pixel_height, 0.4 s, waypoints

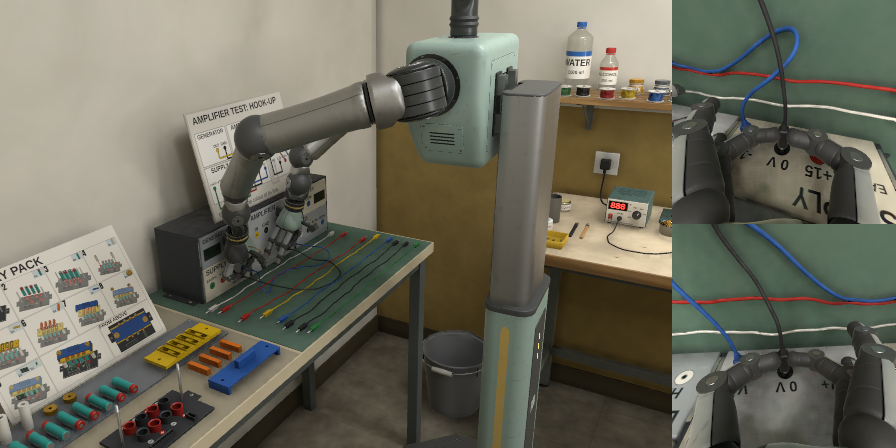R -178 776 1806, -22 97 9, -48 -3 -88, 5, tips 0 -13 128, 23 77 145, 0 10 130, -23 77 145. L -294 777 1620, -7 95 31, -56 22 -80, 5, tips 0 12 128, 23 -78 145, 0 -11 130, -23 -77 145. Base. Camera 815, -1 36 93, 100 3 0

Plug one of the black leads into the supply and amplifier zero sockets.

R284249039500500500502t500499500i500499500m500501501r500500500 L239276038500500500502t500501500i500501500m500499500r500500500 B500500500
